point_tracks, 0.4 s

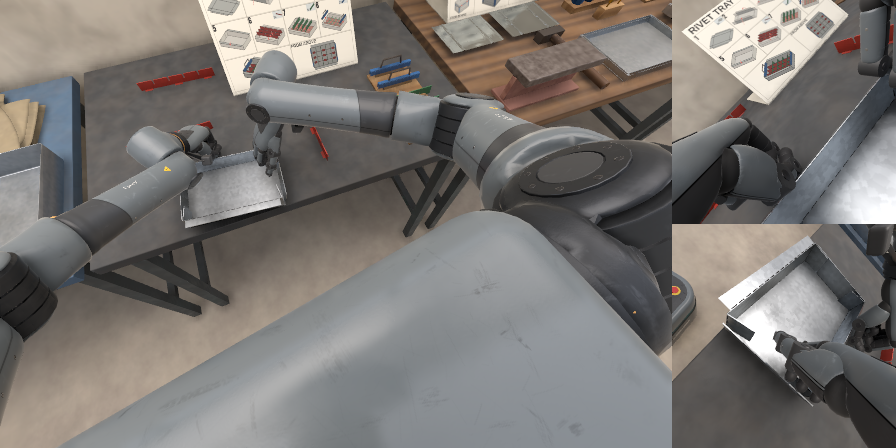R -124 -184 749, 39 17 91, -86 41 29, 0, tips 67 95 79, 27 81 104, 6 83 110, -16 79 105. L -336 -184 792, 1 32 95, -4 95 -32, 0, tips 37 -65 101, 25 -46 63, 6 -41 64, -13 -38 59. Base. Camera 1459, 0 -42 -91
0: (257.2, 129.8, 0.640)
1: (289.9, 149.2, 0.746)
2: (283.6, 153.0, 0.752)
3: (0.067, 0.095, 0.079)
4: (0.027, 0.081, 0.104)
5: (0.006, 0.083, 0.110)
6: (-0.016, 0.079, 0.105)
10: (189.8, 127.7, 0.679)
11: (210.5, 158.7, 0.789)
12: (211.8, 152.2, 0.796)
13: (0.037, -0.065, 0.101)
14: (0.025, -0.046, 0.063)
15: (0.006, -0.041, 0.064)
16: (-0.013, -0.038, 0.059)
base: (0.000, 0.000, 0.000)

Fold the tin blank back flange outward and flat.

0: (259.0, 135.8, 0.661)
1: (292.9, 153.5, 0.763)
2: (286.9, 157.4, 0.770)
3: (0.066, 0.096, 0.079)
4: (0.027, 0.081, 0.105)
5: (0.006, 0.103, 0.114)
10: (187.5, 125.3, 0.671)
11: (208.9, 156.4, 0.782)
12: (210.1, 149.9, 0.788)
13: (0.037, -0.063, 0.102)
14: (0.025, -0.044, 0.063)
